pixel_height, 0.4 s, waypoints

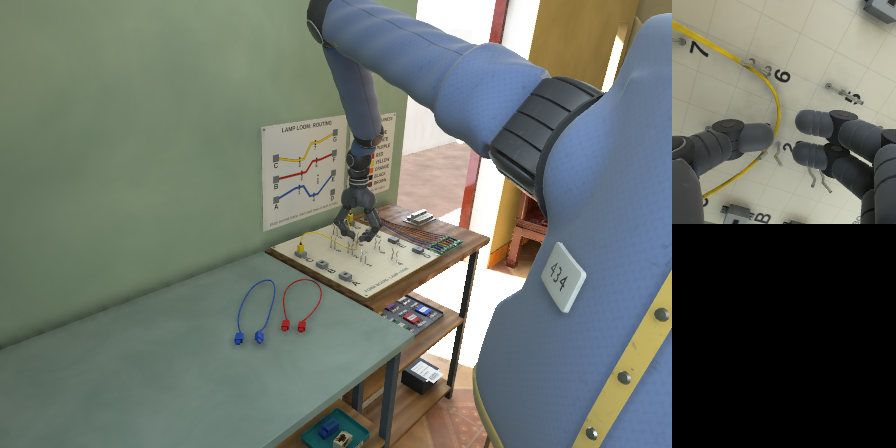R 99 625 1342, 5 100 -1, 92 -5 -39, 16, tips 0 -20 159, 15 18 160, -15 19 160. Base. Camera 684, 2 40 92, 100 -5 0

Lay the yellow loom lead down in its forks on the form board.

R356249016496512498501t500500500i500500500m500501500 B500500500
